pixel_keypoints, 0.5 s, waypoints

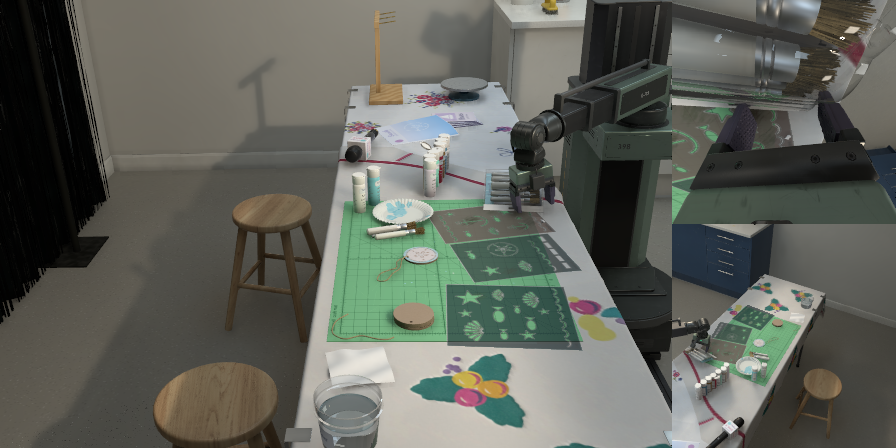R 504 -57 1886, 20 86 47, 96 -26 7, 77. Base. Camera 1551, -5 -90 -43

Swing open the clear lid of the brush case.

R690403500674475500713458500 B500500500
